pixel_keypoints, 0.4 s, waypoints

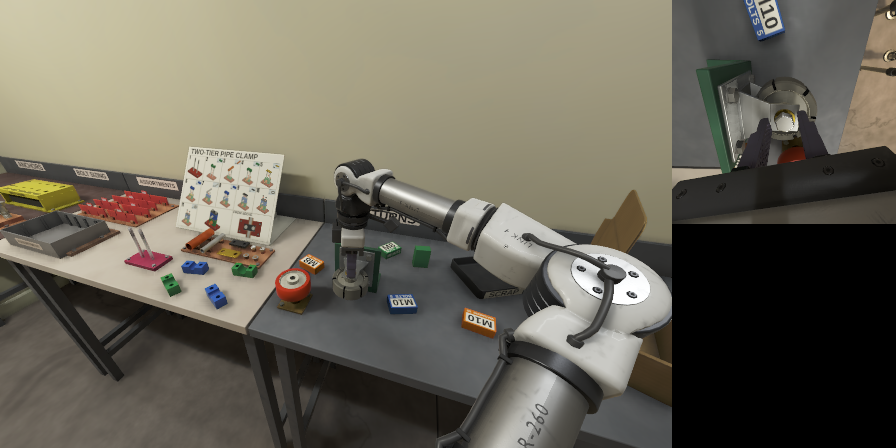R 37 103 597, 0 87 49, -5 49 -87, 33. Base. Camera 515, 0 -87 -49

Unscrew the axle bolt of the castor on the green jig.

R516498499514558476514566524
